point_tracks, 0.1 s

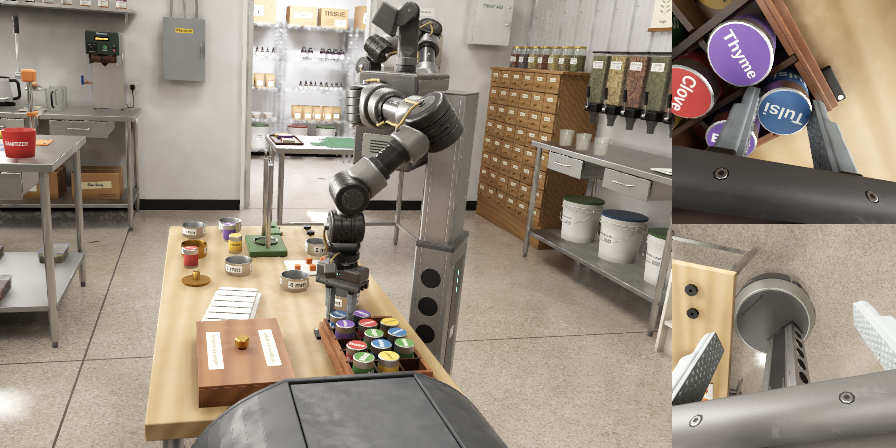R 109 -383 2340, -6 96 26, 80 -11 59, 110. L 9 206 1384, -6 96 26, -84 -19 50, 40. Base. Camera 625, 6 -96 -26
0: (365.8, 90.1, 2.309)
1: (350.3, 122.6, 2.302)
2: (376.5, 122.0, 2.379)
10: (342.1, 264.0, 1.352)
11: (327.6, 310.9, 1.399)
12: (350.3, 318.0, 1.368)
base: (0.000, 0.000, 0.000)

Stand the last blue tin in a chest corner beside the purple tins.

0: (365.8, 90.1, 2.309)
1: (350.2, 122.6, 2.301)
2: (376.5, 122.0, 2.379)
10: (342.1, 263.9, 1.352)
11: (324.6, 310.0, 1.403)
12: (353.4, 318.9, 1.364)
